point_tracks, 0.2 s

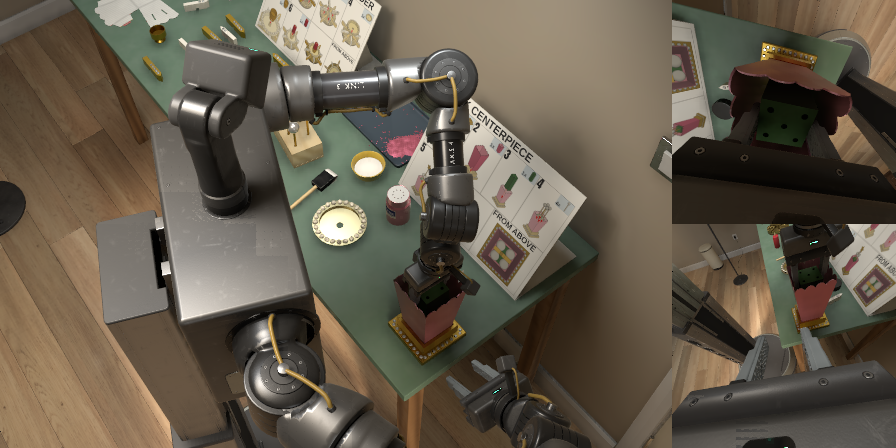R 227 266 1375, -40 -24 88, 85 -47 26, 45. L 186 133 1581, 0 50 87, -82 49 -28, 58. Base. Camera 1565, -6 -57 -82
0: (505.2, 405.2, 1.269)
1: (449.7, 384.2, 1.366)
2: (479.2, 365.1, 1.383)
10: (433.7, 262.0, 1.477)
11: (411.7, 299.0, 1.570)
12: (442.2, 279.2, 1.593)
base: (0.000, 0.000, 0.000)

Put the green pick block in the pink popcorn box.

0: (505.4, 405.2, 1.269)
1: (449.8, 384.2, 1.366)
2: (479.4, 365.2, 1.383)
10: (433.8, 261.9, 1.477)
11: (413.0, 298.2, 1.571)
12: (441.1, 279.9, 1.592)
